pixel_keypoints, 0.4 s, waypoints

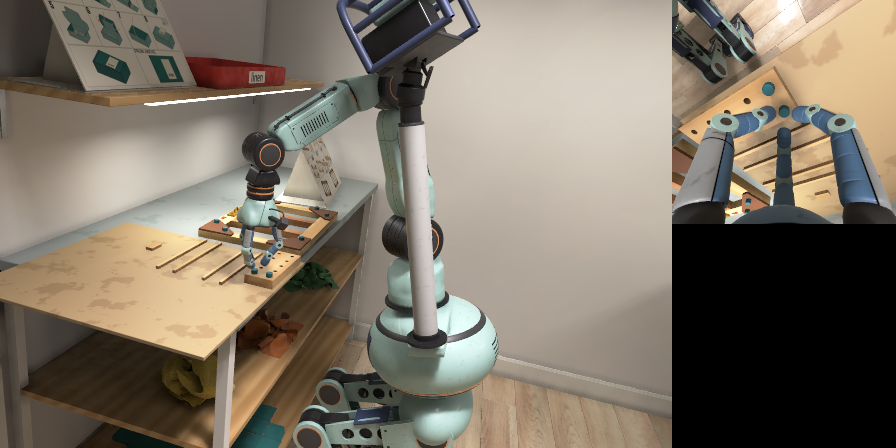R -184 82 1219, -11 95 30, -97 -4 -24, 22, tips 0 -19 147, 16 10 146, -16 10 146. Base. Camera 534, 12 -95 -31

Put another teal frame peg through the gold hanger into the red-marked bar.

R423489505429564505408564504i500500500m500500500 B500500500
